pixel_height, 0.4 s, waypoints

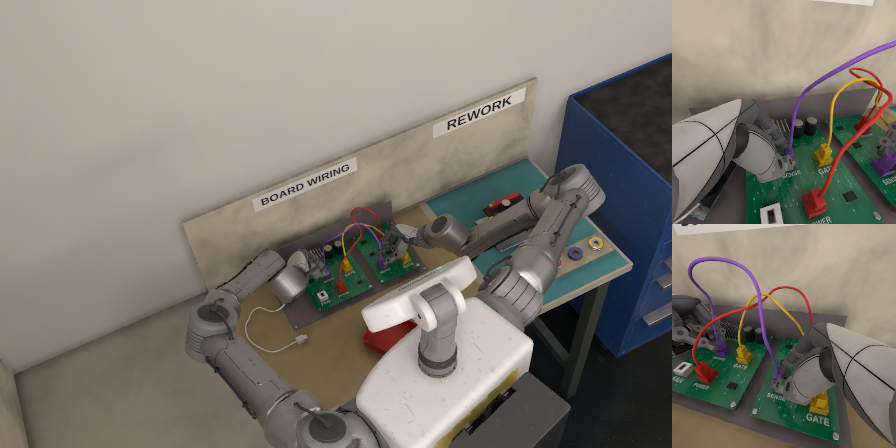R -24 1641 1271, -54 81 -22, -41 -2 91, 1, tips 17 39 133, 18 64 135, 7 49 68, -11 47 60. L -193 1640 1245, 51 81 28, 45 2 -89, 2, tips 16 -37 133, 18 -62 135, 7 -48 67, -11 -46 60. Base. Camera 1690, -7 76 65, 100 10 0

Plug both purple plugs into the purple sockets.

R383260036499500499499t505536482i506464481m500500500 L323271035499500500498t504464483i506535480m500500500r500501501 B500500500
